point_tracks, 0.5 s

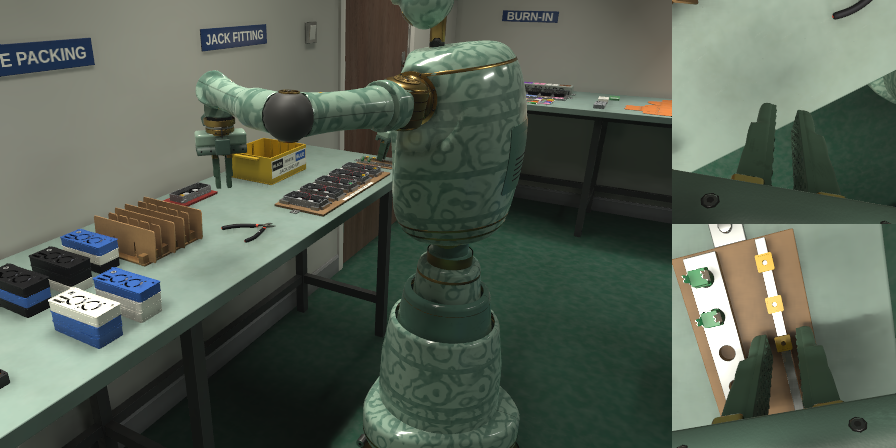R 174 -258 2136, -23 84 50, 49 -34 80, 19. L -262 -97 1306, -1 92 39, 96 -10 27, 13. Base. Camera 607, 0 -92 -38
0: (389.3, 126.3, 2.077)
1: (378.4, 156.7, 2.120)
2: (382.8, 154.1, 2.152)
10: (219.2, 130.7, 1.260)
11: (229.9, 180.8, 1.311)
12: (215.4, 182.0, 1.301)
base: (0.000, 0.000, 0.000)

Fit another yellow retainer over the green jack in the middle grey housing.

0: (389.2, 124.5, 2.071)
1: (379.4, 154.3, 2.123)
2: (381.7, 153.0, 2.139)
10: (219.2, 130.7, 1.259)
11: (229.9, 180.8, 1.311)
12: (215.4, 182.0, 1.301)
